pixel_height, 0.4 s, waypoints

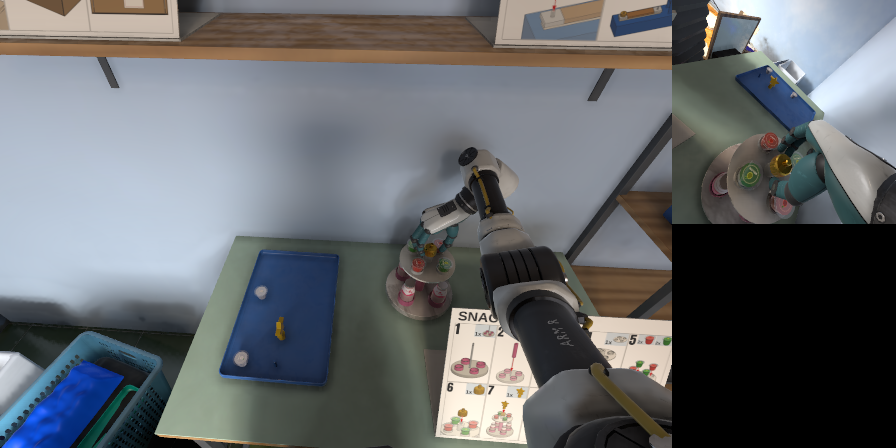R 244 608 547, 0 100 -1, -100 0 -9, 38, tips 15 20 124, 23 74 125, 7 74 125, -10 40 66, -21 39 60. Base. Head -20 43. Camera 801, 0 69 72, 100 0 0

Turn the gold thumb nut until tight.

R431247193500500500491t500504500i500495500m500495500r500500499l500500500 B500500500
